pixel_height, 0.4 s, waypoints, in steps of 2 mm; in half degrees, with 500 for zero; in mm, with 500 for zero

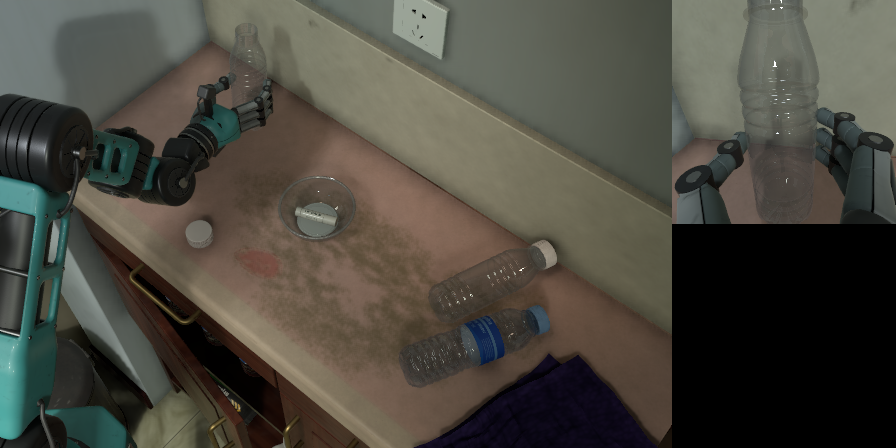R -164 983 933, 51 4 86, 86 -3 -51, 56, tips 0 -37 122, 19 33 123, 0 33 123, -19 32 123. Camera 2071, -2 83 56, 100 2 0

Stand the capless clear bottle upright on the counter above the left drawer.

R248089541500500500485t500505499i500497500m500498500r500497500
